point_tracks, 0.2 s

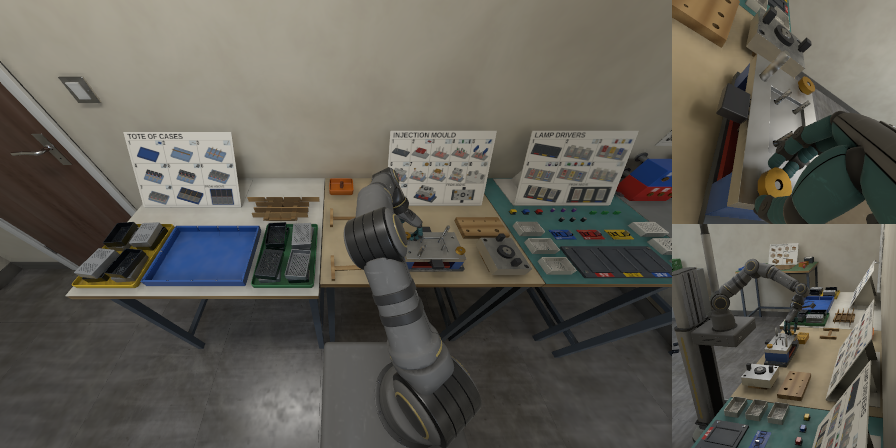R 238 34 751, -1 67 75, 87 37 -32, 24, tips 12 21 104, 20 57 105, 5 59 105. Base. Head 0 48. Camera 675, 0 -67 -74
0: (415.8, 207.3, 0.661)
1: (399.5, 230.5, 0.758)
2: (412.4, 235.6, 0.744)
3: (0.012, 0.021, 0.104)
4: (0.020, 0.057, 0.105)
5: (0.005, 0.059, 0.105)
base: (0.000, 0.000, 0.000)
head: (0.000, 0.837)

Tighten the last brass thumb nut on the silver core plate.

0: (415.4, 207.7, 0.661)
1: (398.3, 234.3, 0.747)
2: (413.4, 232.5, 0.753)
3: (0.012, 0.016, 0.104)
4: (0.020, 0.062, 0.105)
5: (0.005, 0.064, 0.105)
head: (0.002, 0.839)
